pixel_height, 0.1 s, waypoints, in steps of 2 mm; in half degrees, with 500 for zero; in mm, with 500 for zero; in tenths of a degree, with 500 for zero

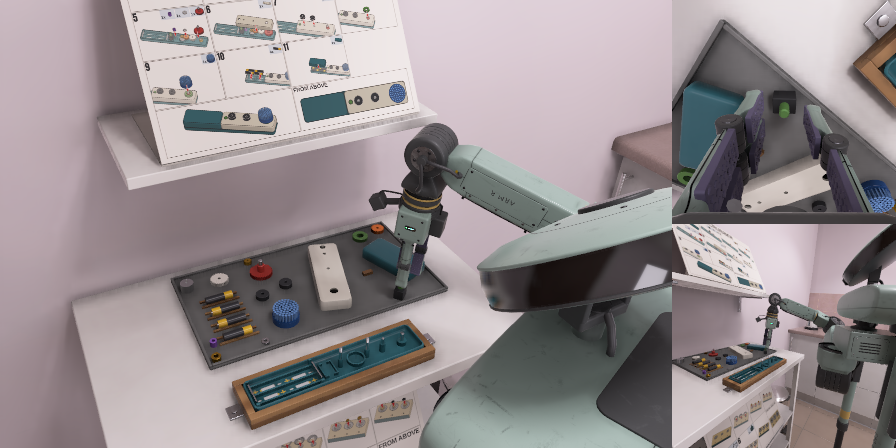R 135 683 884, -8 100 5, -39 1 -92, 34. Base. Camera 1611, 1 55 83, 100 -1 0

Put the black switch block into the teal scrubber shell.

R404284448495502491500 B500500500
